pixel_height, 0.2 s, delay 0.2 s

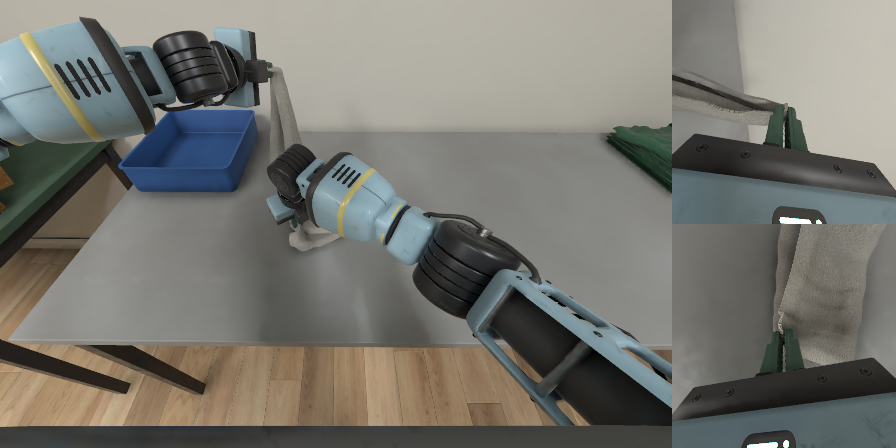R -98 481 434, -11 95 28, 85 -6 52, 6. L -142 187 581, 25 30 92, 8 -95 29, 5. Base. Head 0 49. Camera 516, 0 75 66, 100 0 0

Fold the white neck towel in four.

R296220038500500500494 L265069330500500500495 B500500500 E500499
